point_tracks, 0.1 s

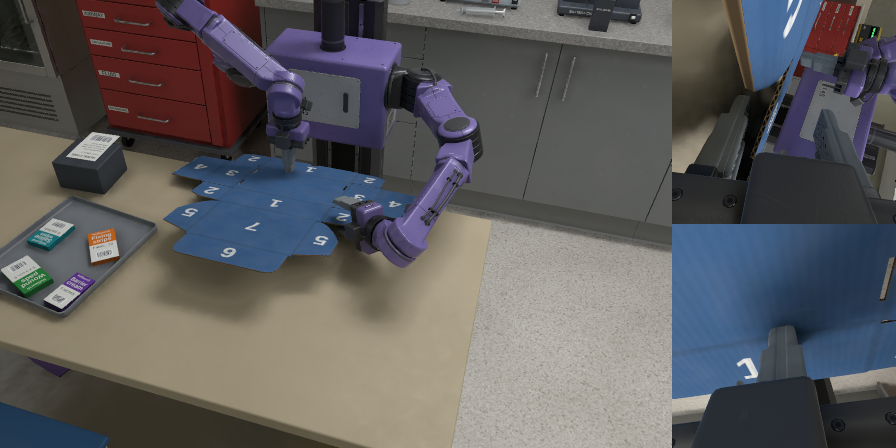R -116 -145 1509, 0 77 64, -95 -20 23, 0. L 17 -19 1285, -51 -26 82, -14 -92 -37, 57. Base. Camera 1716, 0 -76 -64
0: (286.7, 123.4, 1.432)
1: (292.6, 165.8, 1.507)
2: (285.2, 164.5, 1.511)
10: (374.4, 229.1, 1.186)
11: (340.4, 197.6, 1.271)
12: (345.3, 230.6, 1.299)
base: (0.000, 0.000, 0.000)

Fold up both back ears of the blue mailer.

0: (286.6, 123.8, 1.432)
1: (292.6, 166.1, 1.507)
2: (285.2, 164.7, 1.512)
10: (374.5, 229.6, 1.186)
11: (341.8, 206.8, 1.278)
12: (344.1, 222.6, 1.291)
